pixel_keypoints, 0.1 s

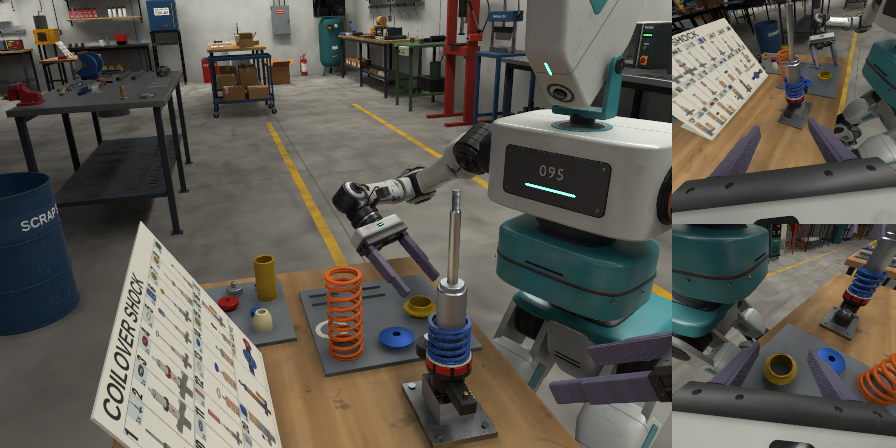R 179 126 1153, 58 73 -37, -74 28 -61, 89. L 295 177 633, -53 32 79, 74 -28 61, 88. Base. Camera 1357, -4 -93 -37

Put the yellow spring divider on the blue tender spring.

R548529500598578501566603501 L848701500 B500500500
